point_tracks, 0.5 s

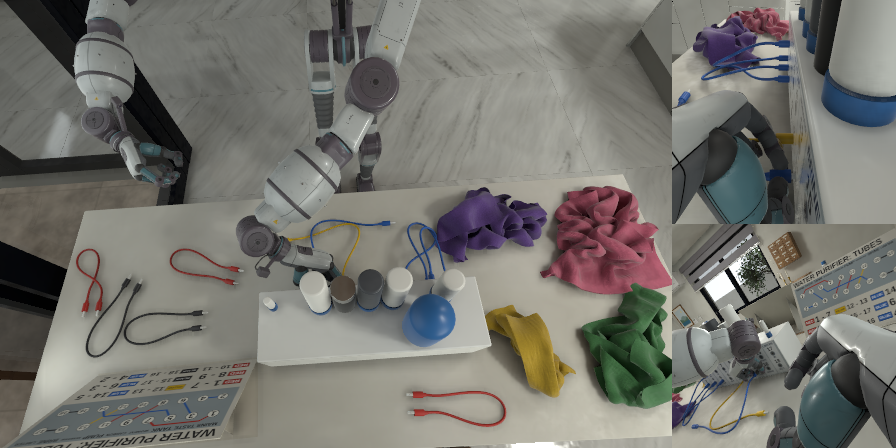R -424 -147 967, 92 19 33, 4 81 -58, 11, tips 24 36 133, 26 81 135, 9 54 93. L -34 185 951, 20 82 54, -95 30 -10, 0, tips 20 -44 132, 29 -71 136, 9 -56 78. Base. Camera 970, -5 -43 -90
0: (131.9, 158.6, 0.927)
1: (181.8, 165.5, 0.976)
2: (179.4, 173.7, 0.958)
3: (0.024, 0.036, 0.133)
4: (0.026, 0.081, 0.135)
5: (0.009, 0.054, 0.093)
10: (311.9, 257.4, 0.886)
11: (318.8, 292.5, 0.950)
12: (325.8, 290.1, 0.952)
13: (0.020, -0.044, 0.132)
14: (0.029, -0.071, 0.136)
15: (0.009, -0.056, 0.078)
base: (0.000, 0.000, 0.000)

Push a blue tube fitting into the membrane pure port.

0: (132.3, 159.2, 0.927)
1: (182.2, 166.1, 0.976)
2: (179.8, 174.3, 0.958)
3: (0.023, 0.036, 0.133)
4: (0.026, 0.082, 0.135)
5: (0.009, 0.054, 0.092)
10: (313.3, 260.3, 0.883)
11: (320.6, 295.2, 0.947)
12: (327.6, 292.7, 0.950)
13: (0.027, -0.065, 0.121)
14: (0.031, -0.050, 0.122)
